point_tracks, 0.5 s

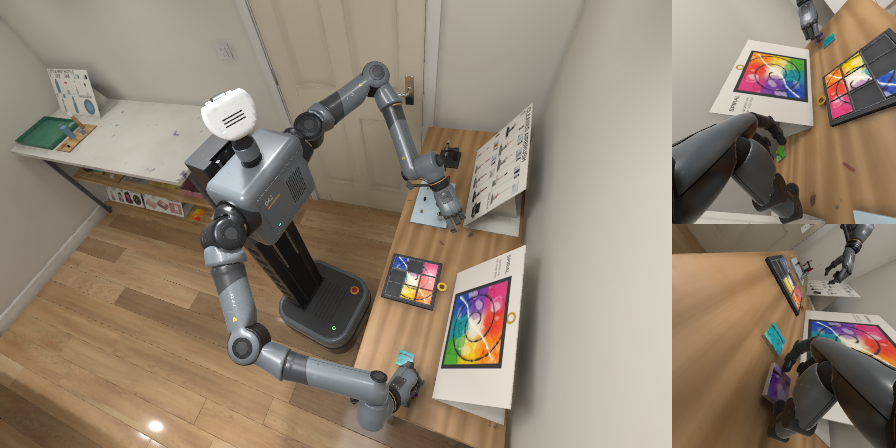R 230 489 977, 56 58 59, 43 -81 39, 25, tips 17 18 108, 26 75 109, 6 44 69, -13 40 61. L 404 -12 1133, 51 50 70, -17 -74 65, 36, tips 17 -10 114, 27 -82 115, 6 -44 75, -13 -41 66. Base. Camera 1120, -19 -56 -81
0: (394.0, 374.3, 0.906)
1: (409.5, 394.2, 0.968)
2: (414.6, 379.0, 0.986)
3: (0.017, 0.018, 0.108)
4: (0.026, 0.075, 0.109)
5: (0.006, 0.044, 0.069)
6: (-0.013, 0.040, 0.061)
10: (442.1, 200.8, 1.049)
11: (448.4, 213.8, 1.152)
12: (454.9, 225.7, 1.115)
13: (0.017, -0.010, 0.114)
14: (0.027, -0.082, 0.115)
15: (0.006, -0.044, 0.075)
16: (-0.013, -0.041, 0.066)
base: (0.000, 0.000, 0.000)

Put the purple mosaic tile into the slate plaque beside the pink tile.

0: (395.1, 346.4, 0.923)
1: (411.1, 365.3, 0.989)
2: (414.4, 355.6, 1.001)
3: (0.018, 0.025, 0.106)
4: (0.026, 0.066, 0.107)
5: (0.006, 0.044, 0.065)
6: (-0.013, 0.042, 0.057)
10: (442.0, 200.7, 1.049)
11: (448.3, 213.8, 1.151)
12: (454.8, 225.7, 1.115)
13: (0.017, -0.011, 0.113)
14: (0.027, -0.082, 0.114)
15: (0.006, -0.044, 0.074)
